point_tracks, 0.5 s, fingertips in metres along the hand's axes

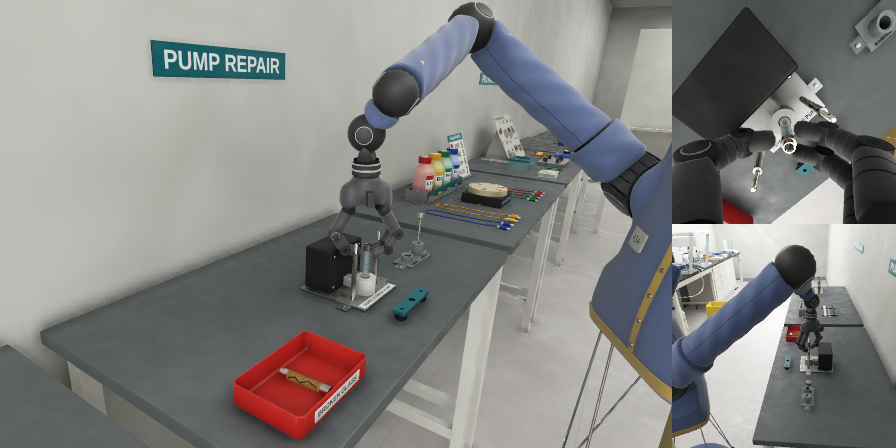R 64 67 998, 1 95 32, 99 -6 14, 19, tips 0 -21 158, 15 20 160, -15 21 160. Camera 1289, 4 -95 -31
0: (364.8, 200.9, 0.959)
1: (355.2, 254.1, 0.995)
2: (372.8, 252.9, 1.000)
3 thumb: (0.000, -0.021, 0.158)
4 index: (0.015, 0.020, 0.160)
5 middle: (-0.015, 0.021, 0.160)

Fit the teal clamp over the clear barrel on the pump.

0: (366.5, 189.6, 0.950)
1: (356.8, 243.4, 0.987)
2: (374.3, 242.4, 0.992)
4 index: (0.015, 0.020, 0.161)
5 middle: (-0.015, 0.020, 0.160)
